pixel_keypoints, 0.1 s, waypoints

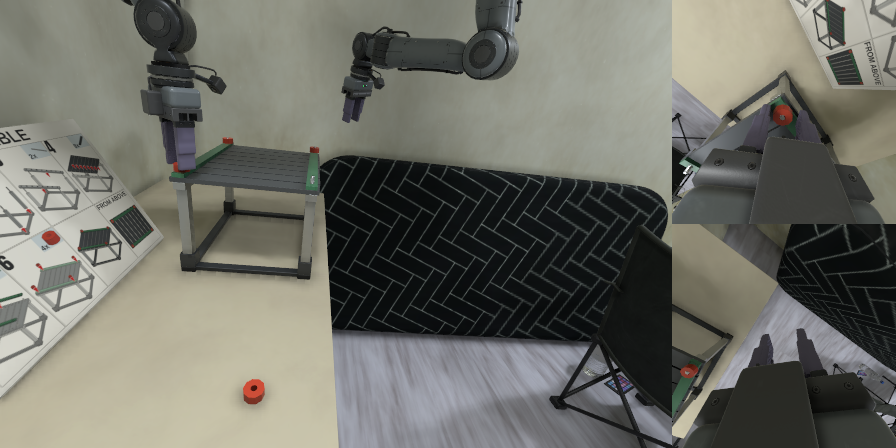R 51 -356 1008, -19 79 58, 67 -32 67, 36. L -284 -117 550, -11 91 40, -73 -35 58, 39. Base. Camera 381, 12 -91 -40

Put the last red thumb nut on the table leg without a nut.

R523283499509341499519339499 L338290493338393493352403493 B500500500
